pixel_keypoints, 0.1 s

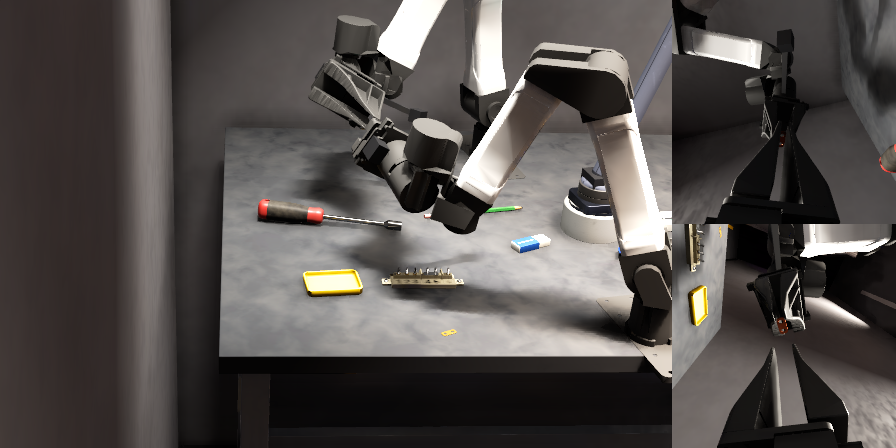R 55 -156 1705, 3 41 -91, 53 -78 -33, 20. L 94 -130 1698, -28 -55 79, -55 76 34, 8. Camera 1687, 5 -88 -46

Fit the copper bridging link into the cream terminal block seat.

R535313497534365497548334497 L587432500556380500565362500
